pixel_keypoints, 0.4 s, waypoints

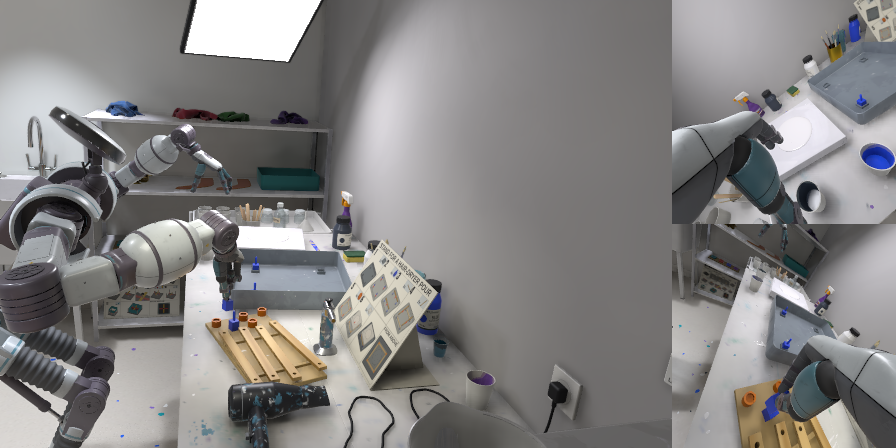R -315 196 1521, -7 96 27, 21 -25 94, 0, tips 21 48 153, 25 70 155, 9 54 83. L -536 -146 2245, -7 96 28, -99 -4 -13, 119, tips 21 14 152, 30 -130 154, 6 -130 154. Base. Camera 1560, 8 -96 -27

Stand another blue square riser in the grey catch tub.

R421529543418587540423582544t502511497i502490497m500501496 L375406500358446500391449500 B500500500
